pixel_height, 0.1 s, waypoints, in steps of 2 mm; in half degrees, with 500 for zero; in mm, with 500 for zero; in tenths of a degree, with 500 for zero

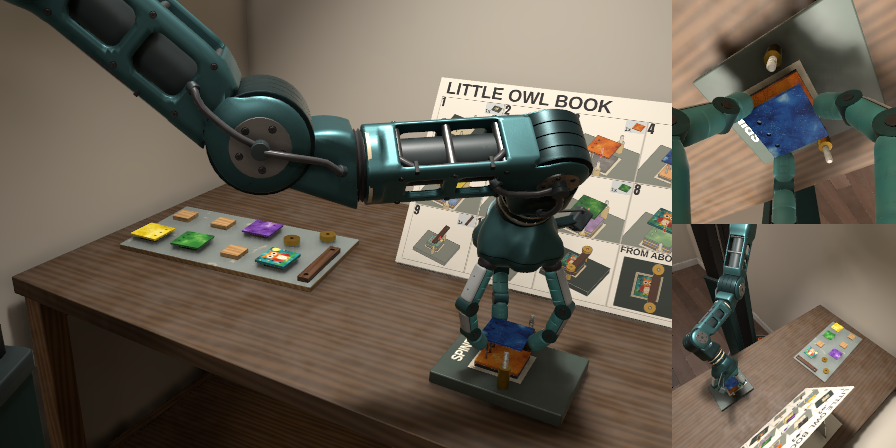R 201 418 692, 0 100 0, -2 0 -100, 55, tips 0 -35 152, 30 17 152, -32 19 152. Base. Camera 1330, 1 39 92, 100 -2 0

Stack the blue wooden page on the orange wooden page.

R505330454500500502484t500505498i498501499m506493498 B500500500
